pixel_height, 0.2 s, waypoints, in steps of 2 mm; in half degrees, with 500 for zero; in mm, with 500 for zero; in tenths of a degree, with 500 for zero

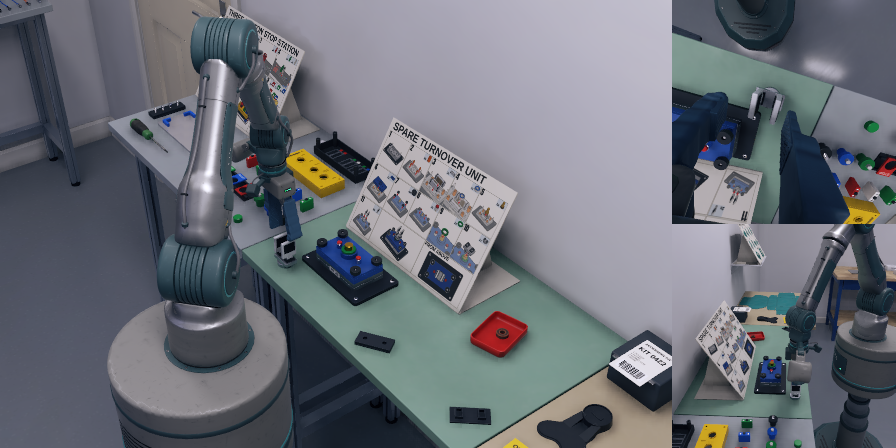R -168 1256 1763, 0 100 -1, -58 1 81, 66. Base. Camera 2218, -1 58 81, 100 2 0

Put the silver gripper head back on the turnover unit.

R276224478500501500500 B500500500
